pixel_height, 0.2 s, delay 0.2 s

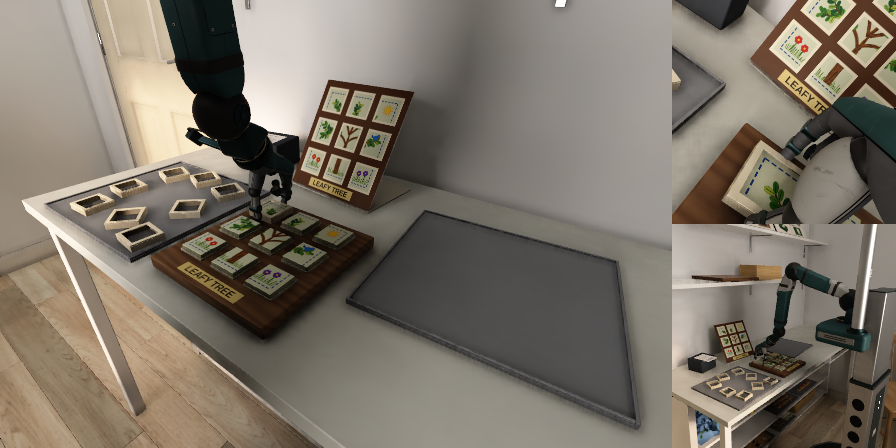R -118 313 609, -9 99 7, 60 0 80, 37, tips 15 9 124, 16 77 125, 6 45 63. Camera 351, 1 50 87, 100 -2 0

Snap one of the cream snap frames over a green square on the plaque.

R271205041499500501502t500498500i500503500m500500500
